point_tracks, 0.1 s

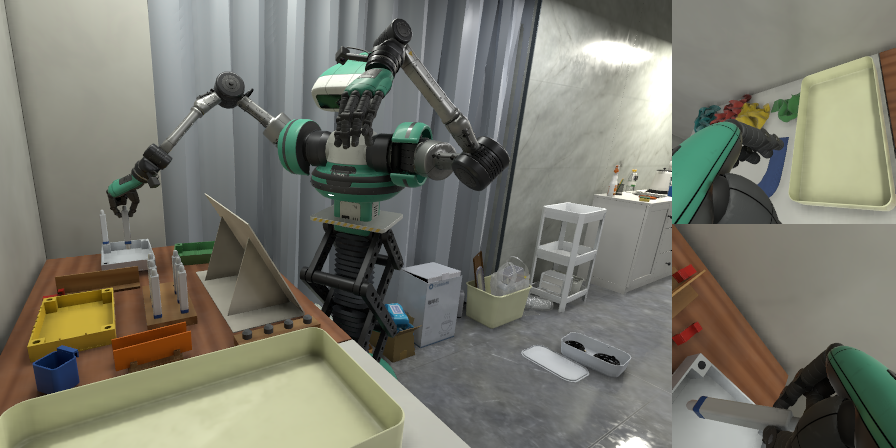R -668 -33 1155, -24 78 58, -88 8 -47, 5, tips 16 31 124, 17 58 126, 7 45 63, -10 43 56, -22 42 51. L 38 -157 689, -5 97 24, 49 -19 85, 96, tips 15 12 123, 21 -106 124, 4 -106 125, -13 -107 122, -28 -104 102. Base. Camera 479, 4 -97 -25
0: (119.4, 180.3, 1.085)
1: (127.9, 212.2, 1.161)
2: (118.7, 212.7, 1.149)
3: (0.016, 0.031, 0.124)
4: (0.017, 0.058, 0.126)
5: (0.007, 0.045, 0.063)
6: (-0.010, 0.043, 0.056)
7: (-0.022, 0.042, 0.051)
10: (359.1, 71.5, 0.660)
11: (367.8, 139.7, 0.738)
12: (340.3, 139.5, 0.640)
13: (0.015, 0.012, 0.123)
14: (0.021, -0.106, 0.124)
15: (0.004, -0.106, 0.125)
16: (-0.013, -0.107, 0.122)
17: (-0.028, -0.104, 0.102)
base: (0.000, 0.000, 0.000)

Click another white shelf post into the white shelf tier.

0: (105.6, 189.0, 1.041)
1: (113.0, 217.1, 1.126)
2: (105.3, 217.6, 1.117)
3: (0.019, 0.051, 0.118)
4: (0.019, 0.038, 0.117)
7: (-0.021, 0.042, 0.051)
10: (359.2, 71.3, 0.659)
11: (367.9, 139.6, 0.738)
12: (340.4, 139.4, 0.639)
